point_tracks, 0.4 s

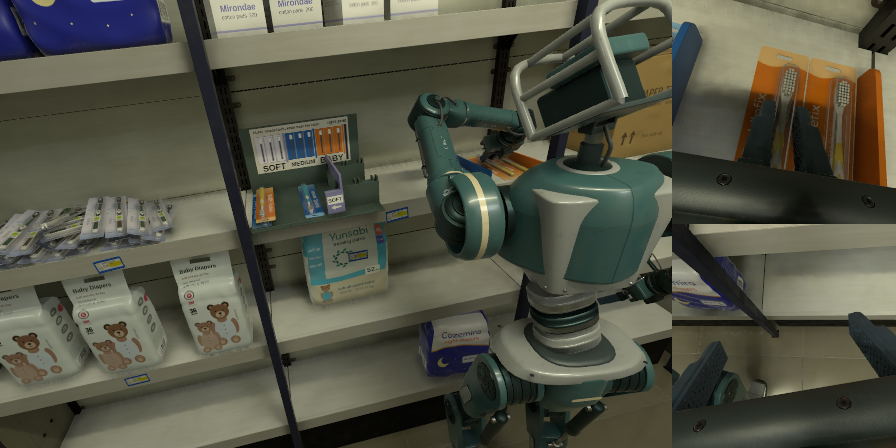R 871 219 1103, -19 40 90, 91 -27 31, 110. L 507 -223 1188, -7 29 95, 98 -18 13, 17. Base. Camera 1595, -9 -87 -48
0: (652.8, 283.6, 0.995)
1: (600.5, 300.3, 1.083)
2: (628.3, 286.5, 1.123)
10: (505.0, 138.0, 1.074)
11: (491.2, 155.7, 1.190)
12: (481.0, 157.4, 1.186)
base: (0.000, 0.000, 0.000)

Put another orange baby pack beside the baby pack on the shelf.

10: (505.3, 137.7, 1.074)
11: (493.6, 155.3, 1.191)
12: (479.2, 157.7, 1.185)
